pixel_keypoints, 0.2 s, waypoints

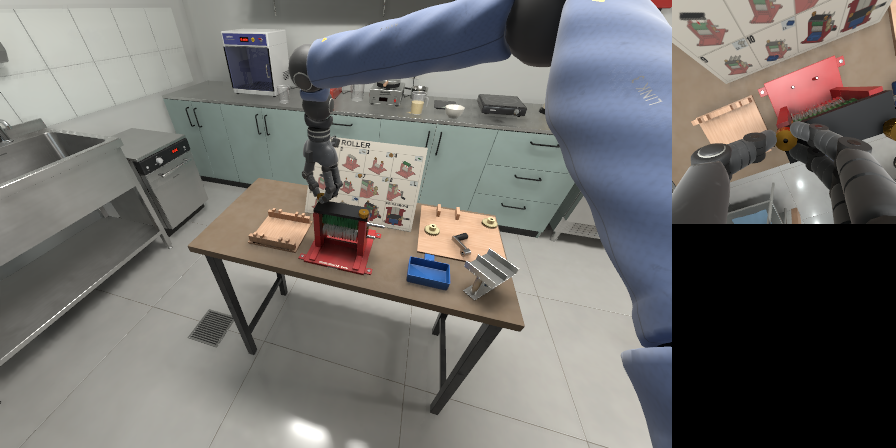R -46 -96 834, -1 77 64, 75 42 -51, 15, tips 0 -20 176, 15 17 177, -15 18 177. Base. Head 2 39. Camera 649, 0 -77 -63

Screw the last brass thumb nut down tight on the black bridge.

R483401500483452499486457503t500525488i500484494m500479491 B500500500
